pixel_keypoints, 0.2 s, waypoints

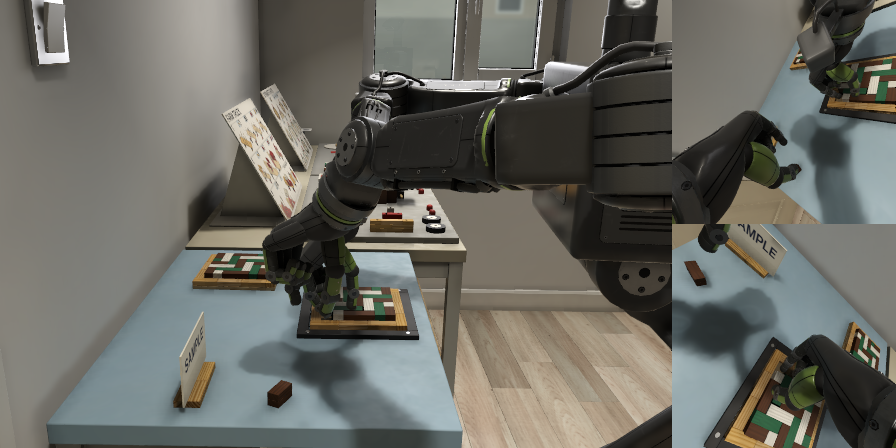R 2 124 944, 30 92 27, -95 28 9, 12, tips 15 28 124, 15 65 126, 7 44 74, -10 41 66, -21 40 59. L -32 93 754, -1 96 28, 75 20 -63, 20, tips 15 -23 125, 15 -71 126, 7 -44 74, -10 -40 66, -22 -39 59. Base. Camera 419, 1 -96 -28

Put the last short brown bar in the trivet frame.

R476510500511613499488622500t500500500i500499500m499500500r500500500l500500500 L472471501483619502463607499t500500500i500500500m500500500r500500500l500500500 B500500500
